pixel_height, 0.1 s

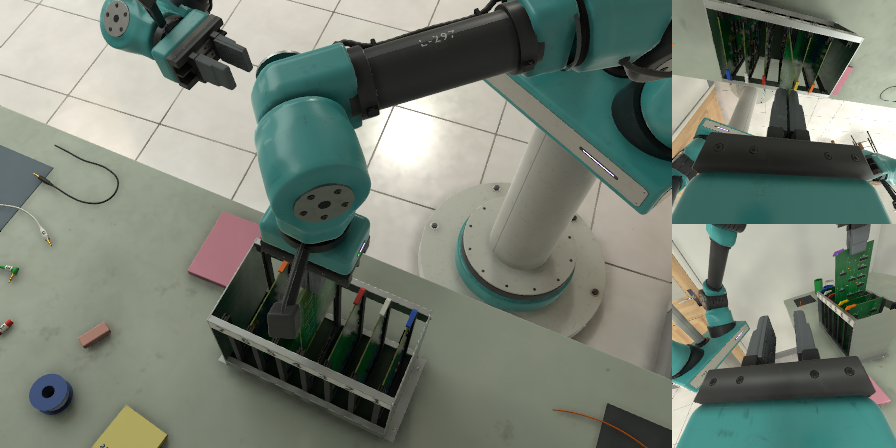R -137 638 620, 81 -13 -57, -57 7 -82, 26. L -20 619 305, -1 100 -2, -91 0 42, 1. Camera 922, 0 86 51, 100 0 0

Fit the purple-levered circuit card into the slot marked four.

L316273300500500500499
